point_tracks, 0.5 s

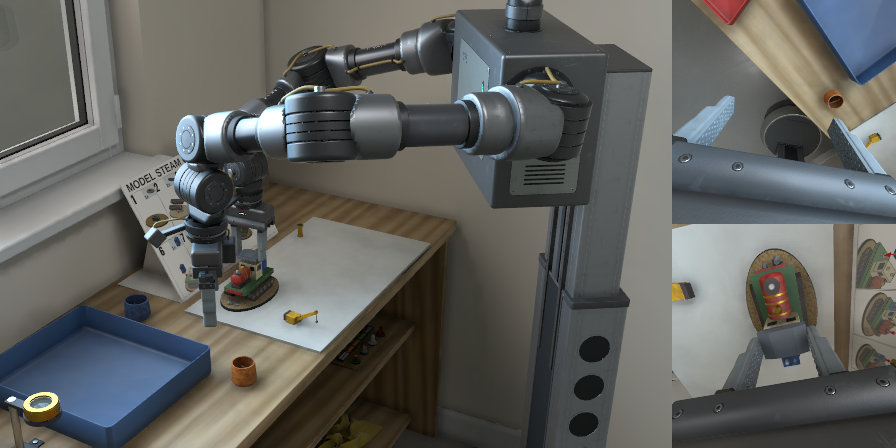R -195 65 2055, 0 91 42, -90 -18 39, 52. L -210 130 1522, 0 91 42, -9 -42 90, 110. Base. Camera 1034, 0 -91 -42
0: (246.8, 203.0, 2.005)
1: (262.6, 254.5, 2.041)
2: (235.4, 248.4, 2.069)
10: (206.0, 235.8, 1.471)
11: (211.4, 281.7, 1.581)
12: (209.0, 320.1, 1.463)
base: (0.000, 0.000, 0.000)

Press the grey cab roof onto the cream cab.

0: (246.9, 206.9, 2.009)
1: (260.8, 257.8, 2.047)
2: (237.4, 252.5, 2.071)
10: (206.3, 235.7, 1.471)
11: (211.5, 281.6, 1.581)
12: (209.2, 320.0, 1.463)
